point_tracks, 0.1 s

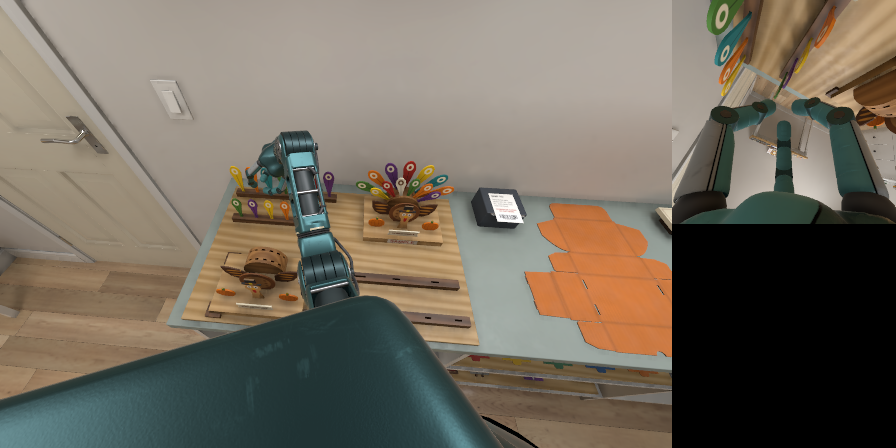R -204 -112 749, -56 43 71, -10 81 -57, 22, tips 0 -20 153, 17 10 153, -17 10 153. Base. Head 73 54. Camera 724, 0 -59 -80
0: (279.4, 156.5, 0.664)
1: (263.1, 177.1, 0.761)
2: (259.1, 188.2, 0.737)
3: (0.000, -0.020, 0.153)
4: (0.017, 0.010, 0.153)
5: (-0.017, 0.010, 0.153)
base: (0.000, 0.000, 0.000)
head: (1.280, 0.935)

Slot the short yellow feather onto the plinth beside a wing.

0: (280.7, 163.1, 0.681)
1: (264.5, 182.4, 0.778)
2: (260.8, 193.5, 0.753)
4: (0.017, 0.009, 0.153)
